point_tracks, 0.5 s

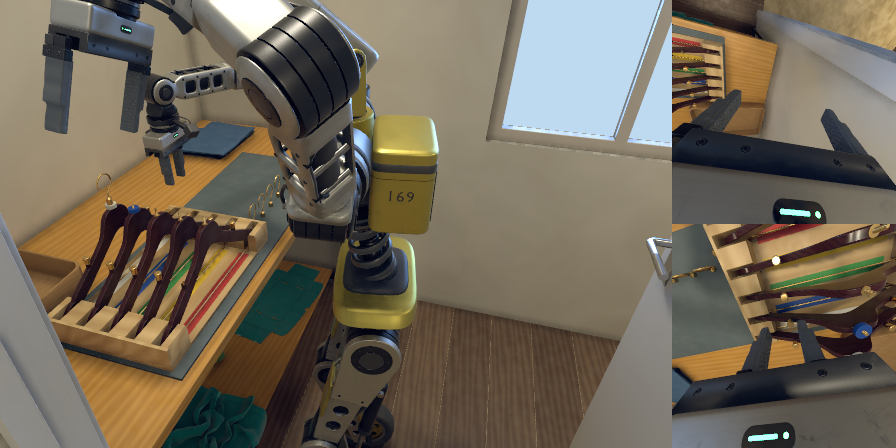R -386 -116 1140, -1 83 56, -29 53 -80, 36. L -276 -119 551, -22 95 24, -21 19 -96, 110. Base. Camera 1166, 0 -83 -56
0: (164.3, 127.4, 1.073)
1: (180.5, 169.4, 1.162)
2: (167.3, 180.0, 1.117)
10: (107.2, 11.4, 0.522)
11: (52.2, 119.5, 0.488)
12: (131.2, 121.1, 0.613)
base: (0.000, 0.000, 0.000)

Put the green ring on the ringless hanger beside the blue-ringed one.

0: (214.7, 124.5, 1.193)
1: (226.2, 162.7, 1.282)
2: (216.0, 172.2, 1.237)
10: (107.0, 10.6, 0.522)
11: (51.9, 118.8, 0.488)
12: (131.0, 120.6, 0.613)
